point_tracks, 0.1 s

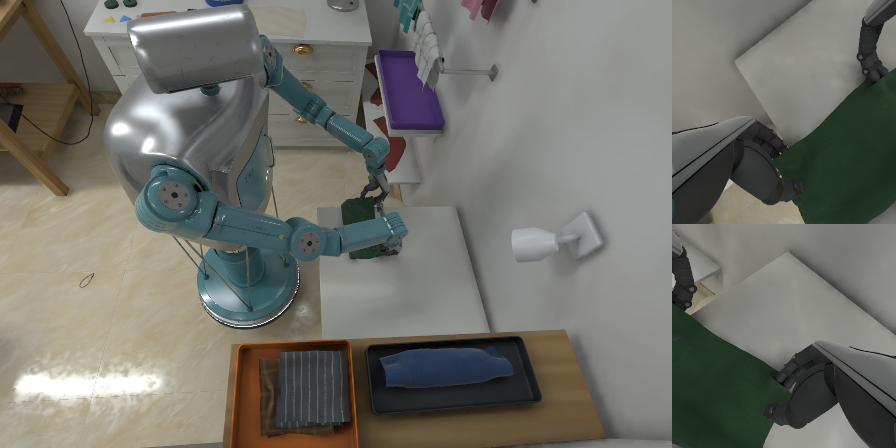R 143 84 1182, -54 33 77, 84 22 49, 33, tips 15 23 125, 21 71 126, 4 71 125. L 118 -90 1282, -52 57 64, -85 -22 -48, 33, tips 15 -23 124, 21 -71 125, 4 -71 125. Base. Camera 1079, 8 -51 -86
0: (401.5, 237.2, 1.089)
1: (371.0, 246.4, 1.169)
2: (383.2, 249.3, 1.195)
3: (0.015, 0.023, 0.125)
4: (0.021, 0.071, 0.126)
5: (0.004, 0.071, 0.125)
10: (387.0, 177.4, 1.205)
11: (361.1, 196.7, 1.269)
12: (372.7, 200.4, 1.295)
13: (0.015, -0.023, 0.124)
14: (0.021, -0.071, 0.125)
15: (0.004, -0.071, 0.125)
base: (0.000, 0.000, 0.000)

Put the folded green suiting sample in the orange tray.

0: (401.9, 237.2, 1.088)
1: (371.4, 246.4, 1.168)
2: (383.6, 249.4, 1.194)
3: (0.015, 0.023, 0.124)
4: (0.021, 0.071, 0.125)
10: (387.4, 177.1, 1.204)
11: (361.5, 196.5, 1.269)
12: (373.0, 200.2, 1.294)
13: (0.015, -0.022, 0.124)
15: (0.004, -0.070, 0.125)
